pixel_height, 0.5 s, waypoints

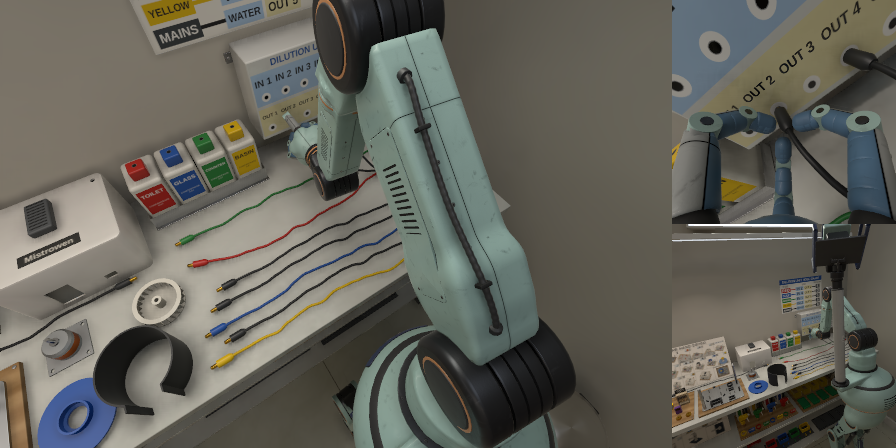R -102 564 642, -40 25 88, 48 88 -3, 21, tips 0 -17 131, 17 9 132, -17 9 132. Base. Head -32 58. Camera 695, 0 85 53, 100 0 0

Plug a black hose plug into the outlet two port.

R297129130518489510502t500498501i500501501m500501500 B500500500
